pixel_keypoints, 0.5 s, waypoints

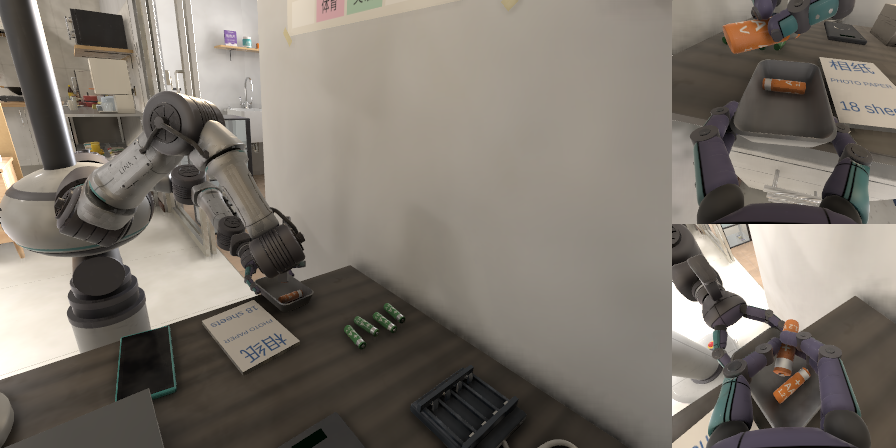R -93 72 643, -6 20 98, 100 -2 6, 3, tips 0 -7 96, 8 2 94, -8 12 97. L -128 119 679, 66 57 -50, -71 24 -67, 67, tips 0 39 97, 8 -40 97, -8 -37 97. Camera 381, 4 -93 -37

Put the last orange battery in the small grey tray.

R447555526440564517449562520t500504498i500503502m500491497 L407533500421595508451577493t500491501i500511501m500509501
